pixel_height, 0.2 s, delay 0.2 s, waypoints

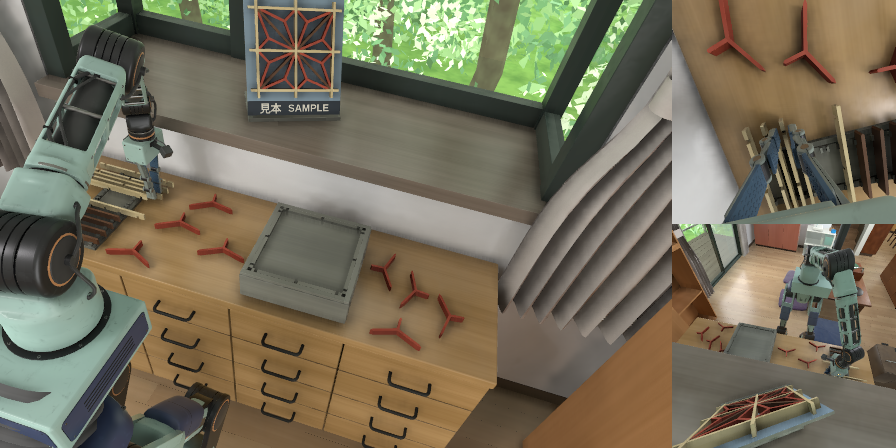R -420 890 1001, 1 100 -1, -26 -1 -97, 18. Base. Camera 934, 8 69 72, 99 -12 0

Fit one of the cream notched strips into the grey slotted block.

R153188045500500500483 B500500500
